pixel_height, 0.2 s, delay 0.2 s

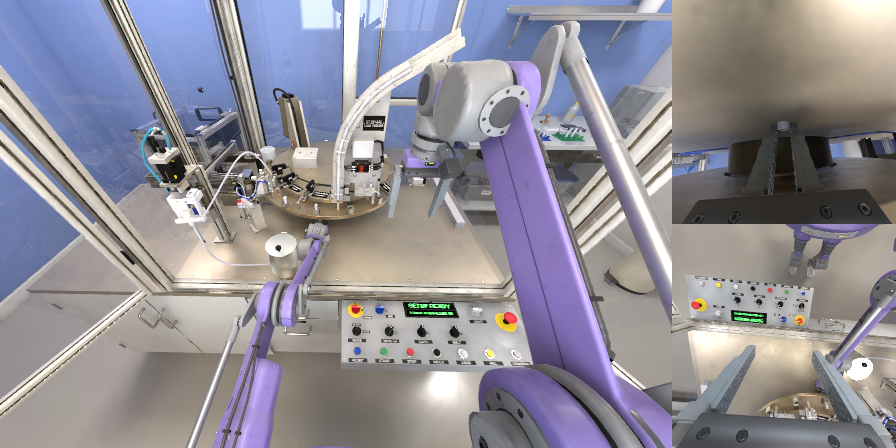R 166 324 390, 0 100 0, -100 0 2, 80. L -79 800 852, 1 59 81, -100 0 1, 16. Camera 815, 0 68 74, 100 0 0

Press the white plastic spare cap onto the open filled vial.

R410211491 L318226055501501500496
